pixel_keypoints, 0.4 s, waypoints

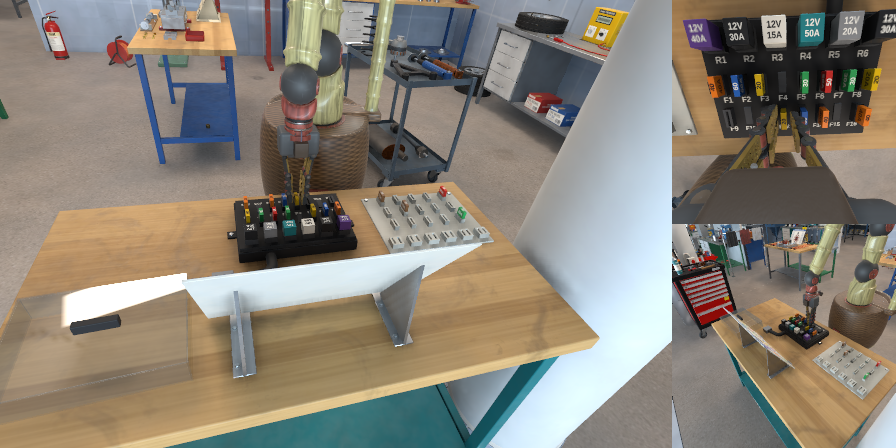R -101 -77 951, -9 79 61, -96 9 -26, 20. Camera 606, 9 -78 -61

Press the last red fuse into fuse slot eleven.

R462384492468447492453449492
